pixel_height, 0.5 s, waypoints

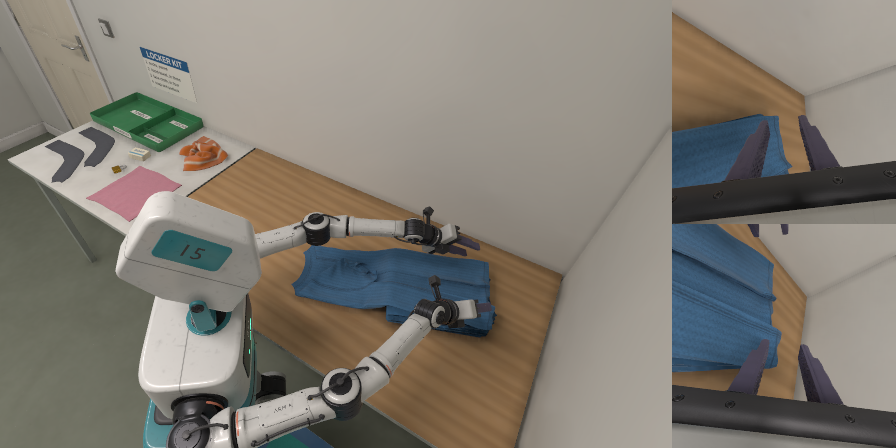R 442 980 641, 74 53 41, 66 -68 -33, 45. L 472 979 873, 84 51 16, 54 -81 -22, 44. Base. Camera 1129, 1 70 71, 100 -2 0

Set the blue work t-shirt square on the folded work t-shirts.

R442286219480494538500 L438228219495505548500 B500500500
